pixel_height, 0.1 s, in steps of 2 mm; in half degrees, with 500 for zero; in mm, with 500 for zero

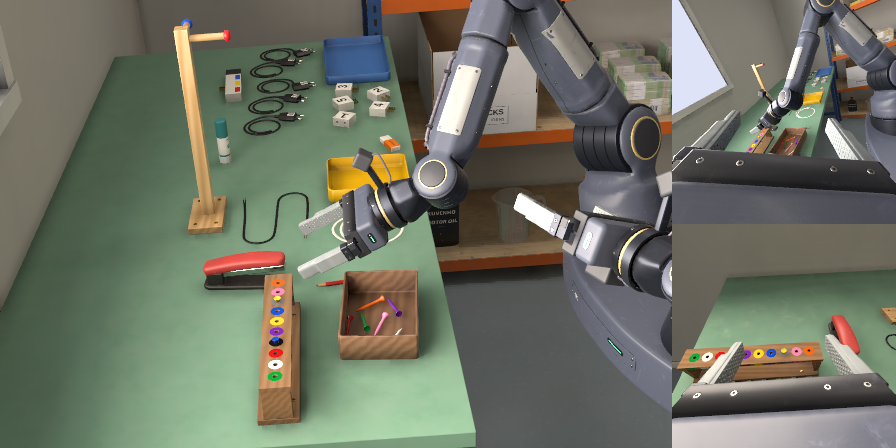R -94 780 1270, -89 45 1, -1 -6 100, 103. L 228 593 1015, -44 7 89, 83 41 38, 110. Camera 1789, -3 50 86, 100 7 0

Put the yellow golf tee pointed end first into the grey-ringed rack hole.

R339231517496502482506 L563210598500500500500
